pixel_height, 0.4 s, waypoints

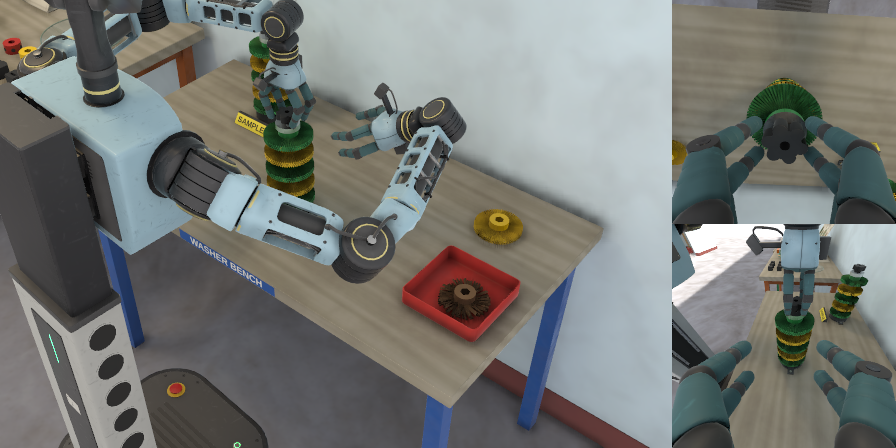R 30 944 1357, -72 47 51, 57 0 82, 67, tips 19 -41 131, 19 42 131, -19 42 131, -19 -42 131. L -109 984 1490, 0 100 0, -79 0 61, 44, tips 19 30 131, 19 -30 131, -19 -30 131, -19 30 131. Base. Camera 1244, 0 66 75, 100 0 0

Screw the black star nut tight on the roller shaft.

R352133300500500500501t500500500i500500500m500500500r500500500 L286113259500375500499i500500500m500500500r500500500 B500500500
